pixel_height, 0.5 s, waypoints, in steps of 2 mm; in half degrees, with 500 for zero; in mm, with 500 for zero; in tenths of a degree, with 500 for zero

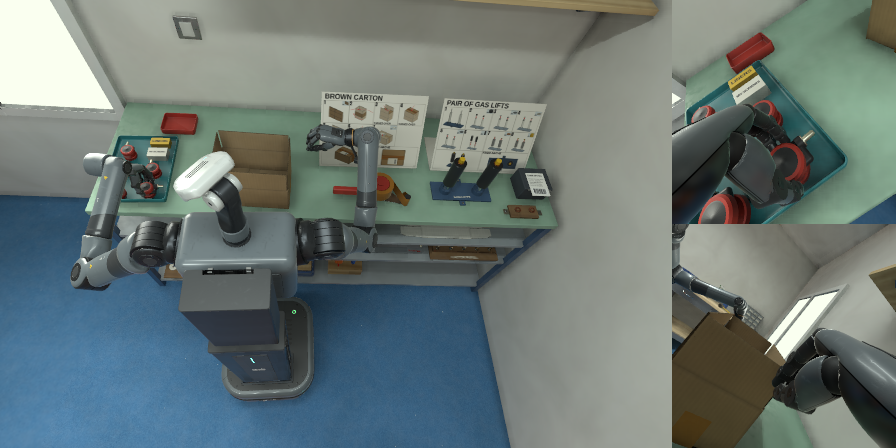R -11 1018 903, -64 76 9, -76 -65 10, 0, tips 16 41 123, 24 52 125, 6 50 124, -13 51 121. L -627 1181 805, 17 96 -22, -6 -21 -98, 47, tips 17 -15 124, 27 -80 125, 6 -78 125, -15 -74 121. Base. Camera 2044, 7 86 50, 100 -8 0

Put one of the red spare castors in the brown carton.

R310146513500500500500t501503500i500497499m500499500r500500500 L151175467499505500484t501485498i499511499m500507499r500502500 B500500500
